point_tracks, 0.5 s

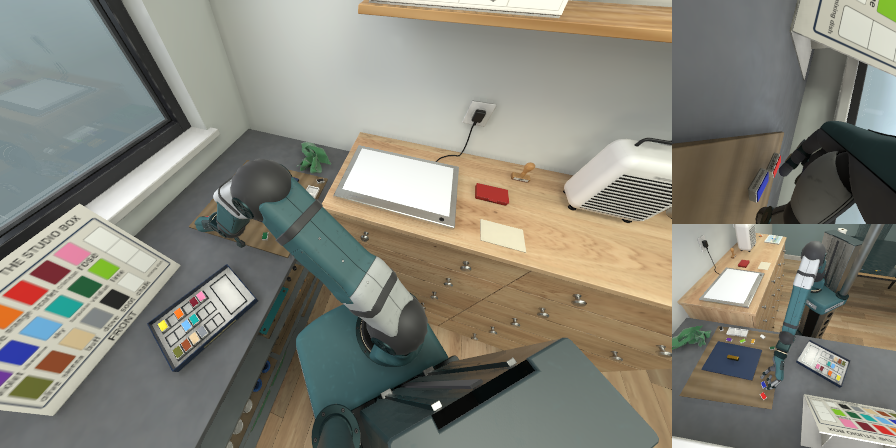R -454 -21 842, -19 -29 94, -97 19 -14, 25, tips 15 19 125, 15 75 125, 7 44 74. Base. Camera 710, 0 -59 -81
0: (202.7, 227.4, 0.730)
1: (220.7, 216.4, 0.846)
2: (208.1, 218.6, 0.839)
3: (0.015, 0.019, 0.125)
4: (0.015, 0.075, 0.125)
5: (0.007, 0.044, 0.074)
base: (0.000, 0.000, 0.000)

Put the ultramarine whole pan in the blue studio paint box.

0: (205.3, 230.6, 0.742)
1: (221.3, 219.6, 0.857)
2: (211.6, 221.3, 0.852)
3: (0.015, 0.027, 0.125)
4: (0.015, 0.067, 0.125)
